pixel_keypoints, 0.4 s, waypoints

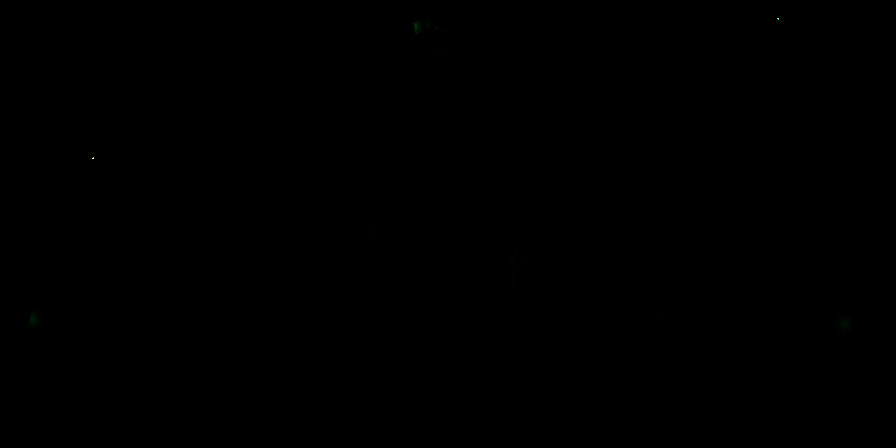R -454 -81 936, -89 44 -13, 42 67 -62, 40. L 337 -31 730, 0 68 73, 94 25 -23, 40. Camera 937, 0 -68 -73

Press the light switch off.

R326353523 L817339500
